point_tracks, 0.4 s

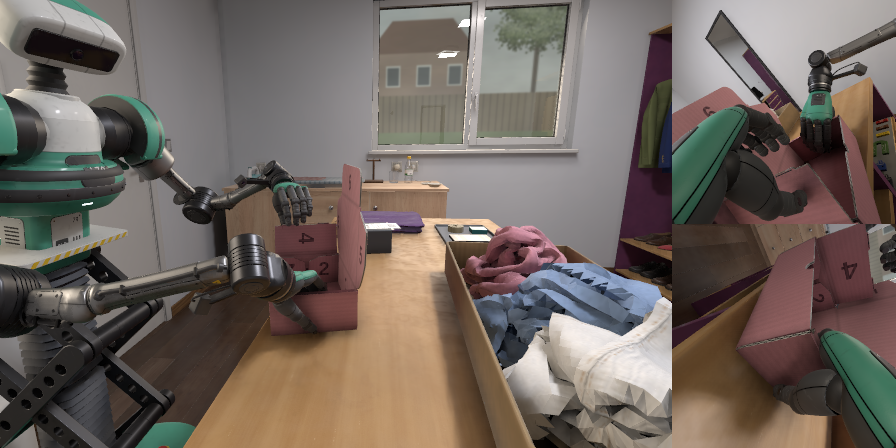R -44 183 646, 47 82 33, -7 -34 94, 5, tips 14 47 124, 20 66 124, 4 68 124, -12 70 122, -27 72 109. L -108 5 826, 19 92 -35, -26 39 88, 55, tips 15 -12 124, 21 -81 126, 4 -82 125, -12 -83 122, -28 -84 109. Base. Camera 1131, -1 -98 -21
0: (274.6, 273.9, 0.607)
1: (310.2, 330.2, 0.635)
2: (310.2, 321.6, 0.658)
3: (0.014, 0.047, 0.124)
4: (0.020, 0.066, 0.124)
5: (0.004, 0.068, 0.124)
6: (-0.012, 0.070, 0.122)
7: (-0.027, 0.072, 0.109)
10: (280.1, 179.0, 0.867)
11: (285.3, 231.3, 0.859)
12: (290.1, 218.6, 0.793)
13: (0.015, -0.012, 0.124)
14: (0.021, -0.081, 0.126)
15: (0.004, -0.082, 0.125)
16: (-0.012, -0.083, 0.122)
17: (-0.028, -0.084, 0.109)
base: (0.000, 0.000, 0.000)

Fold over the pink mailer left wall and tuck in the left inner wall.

0: (273.4, 282.2, 0.611)
1: (310.1, 336.5, 0.641)
2: (310.0, 329.6, 0.659)
3: (0.018, 0.075, 0.109)
4: (0.020, 0.058, 0.122)
5: (0.004, 0.065, 0.123)
6: (-0.012, 0.065, 0.121)
7: (-0.027, 0.070, 0.109)
10: (282.4, 185.2, 0.828)
11: (287.4, 240.0, 0.826)
12: (293.2, 229.9, 0.761)
13: (0.014, -0.013, 0.124)
14: (0.021, -0.082, 0.126)
16: (-0.012, -0.082, 0.122)
